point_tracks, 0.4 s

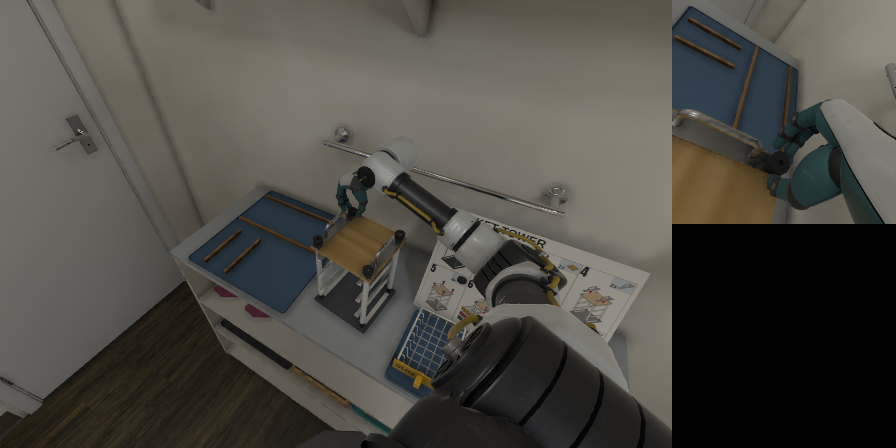R 43 -39 821, 1 73 68, -70 -49 53, 27, tips 13 26 124, 24 69 126, 6 67 125, -10 43 56, -22 42 51. Base. Head -43 43. Camera 786, 0 -73 -68
0: (352.7, 169.8, 0.738)
1: (357.9, 212.4, 0.808)
2: (345.0, 204.2, 0.833)
3: (0.013, 0.026, 0.124)
4: (0.024, 0.069, 0.126)
5: (0.006, 0.067, 0.125)
6: (-0.010, 0.043, 0.056)
7: (-0.022, 0.042, 0.051)
base: (0.000, 0.000, 0.000)
head: (-0.751, 0.750)

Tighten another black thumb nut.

0: (352.8, 169.5, 0.738)
1: (356.1, 208.3, 0.819)
2: (346.8, 207.5, 0.822)
3: (0.015, 0.032, 0.124)
4: (0.024, 0.062, 0.125)
5: (0.007, 0.063, 0.125)
6: (-0.010, 0.040, 0.066)
7: (-0.021, 0.039, 0.060)
base: (0.000, 0.000, -0.001)
head: (-0.749, 0.748)
